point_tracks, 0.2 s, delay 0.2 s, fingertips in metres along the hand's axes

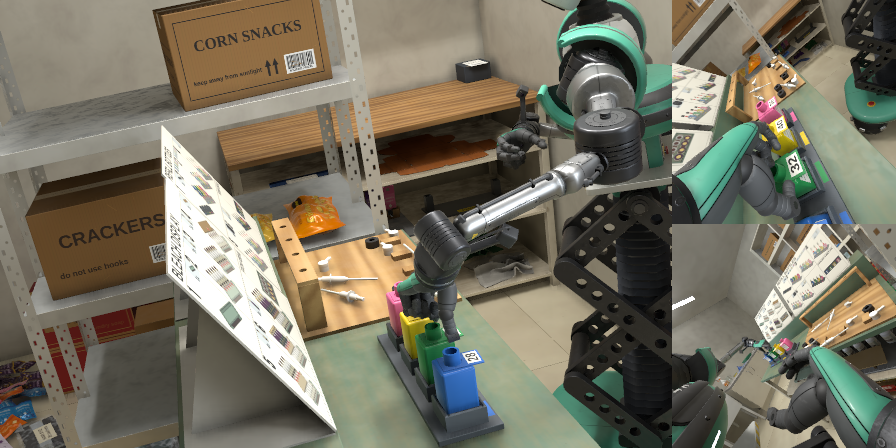R 428 -166 1759, 28 30 -91, -94 26 -20, 51, tips 15 14 124, 24 80 126, 6 80 125, -10 40 66, -21 39 60. L 165 166 1223, 17 92 35, 24 30 -92, 30, tips 16 -16 107, 16 -78 107, 6 -44 70, -10 -41 60, -22 -40 55. Base. Camera 707, -17 -92 -34
0: (502.3, 137.2, 1.868)
1: (542.1, 144.3, 1.766)
2: (513.5, 152.0, 1.752)
3 thumb: (0.015, 0.014, 0.124)
4 index: (0.024, 0.080, 0.126)
5 middle: (0.006, 0.080, 0.125)
6 ring: (-0.010, 0.040, 0.066)
7 little: (-0.021, 0.039, 0.060)
10: (431.6, 260.1, 1.181)
11: (447.7, 337.5, 1.200)
12: (436.1, 323.7, 1.246)
13 thumb: (0.016, -0.016, 0.107)
14 index: (0.016, -0.078, 0.107)
15 middle: (0.006, -0.044, 0.070)
16 ring: (-0.010, -0.041, 0.060)
17 little: (-0.022, -0.040, 0.055)
base: (0.000, 0.000, 0.000)

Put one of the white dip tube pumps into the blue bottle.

0: (502.3, 137.3, 1.869)
1: (542.0, 144.4, 1.766)
2: (513.5, 152.0, 1.752)
3 thumb: (0.015, 0.013, 0.124)
5 middle: (0.006, 0.079, 0.125)
10: (406.8, 226.9, 1.240)
11: (428.3, 299.1, 1.261)
12: (406.8, 291.8, 1.299)
14 index: (0.016, -0.078, 0.108)
15 middle: (0.006, -0.044, 0.073)
16 ring: (-0.010, -0.041, 0.064)
17 little: (-0.021, -0.039, 0.058)
